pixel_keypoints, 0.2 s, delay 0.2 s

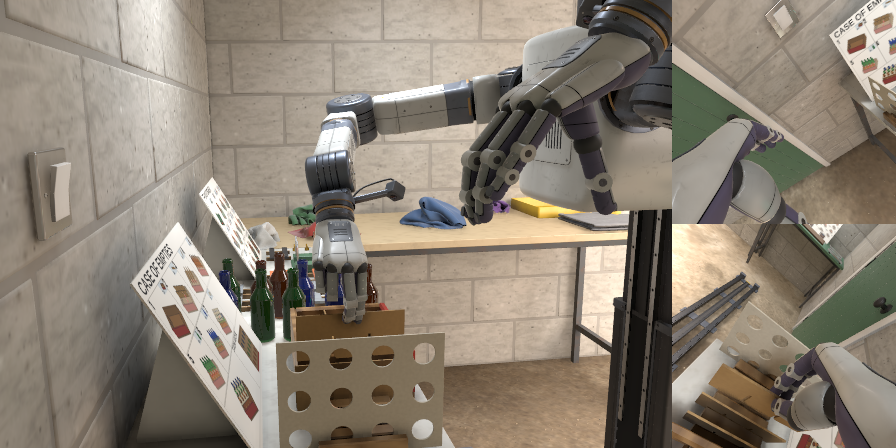R 22 132 868, 1 98 19, 13 18 -97, 0, tips 15 41 124, 24 53 126, 8 53 125, -10 41 58, -21 40 52. L 172 -17 495, 2 98 19, 99 -4 12, 96, tips 15 12 123, 21 -106 124, 4 -106 125, -13 -107 122, -28 -104 102. Base. Camera 467, -2 -98 -19

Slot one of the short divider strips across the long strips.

R507486618508590611510594614t503522491i497488495m498490495r499501499l500500500 L708248503764463502636470503 B500500500
